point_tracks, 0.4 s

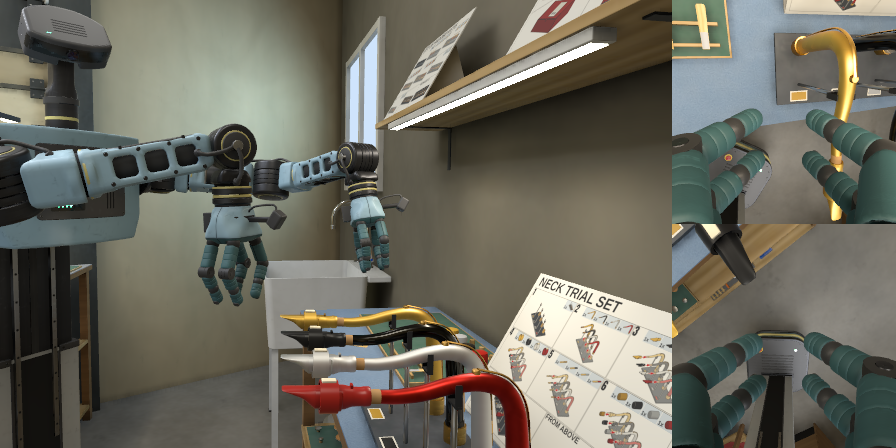R -153 105 781, 3 100 8, -43 8 -90, 29, tips 18 -23 131, 19 22 131, -19 22 131, -19 -22 131. L 77 79 1020, 15 98 -16, 8 -17 -98, 31, tips 18 23 131, 19 -23 131, -19 -23 131, -19 23 131. Base. Camera 427, 1 -100 -7
0: (232.1, 213.2, 0.772)
1: (245.1, 287.8, 0.804)
2: (225.6, 294.3, 0.759)
3: (0.018, -0.023, 0.131)
4: (0.019, 0.022, 0.131)
5: (-0.019, 0.022, 0.131)
6: (-0.019, -0.022, 0.131)
10: (364.0, 204.5, 1.040)
11: (375.3, 261.1, 0.996)
12: (371.4, 263.6, 1.045)
13: (0.018, 0.023, 0.131)
14: (0.019, -0.023, 0.131)
15: (-0.019, -0.023, 0.131)
16: (-0.019, 0.023, 0.131)
base: (0.000, 0.000, 0.000)

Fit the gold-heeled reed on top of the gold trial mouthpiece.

0: (240.1, 212.4, 0.769)
1: (250.5, 287.8, 0.800)
2: (230.1, 293.6, 0.755)
3: (0.018, -0.024, 0.131)
4: (0.019, 0.023, 0.132)
5: (-0.019, 0.023, 0.132)
6: (-0.019, -0.024, 0.132)
10: (363.2, 204.0, 1.041)
11: (374.4, 260.5, 0.997)
12: (370.6, 263.0, 1.046)
14: (0.019, -0.024, 0.130)
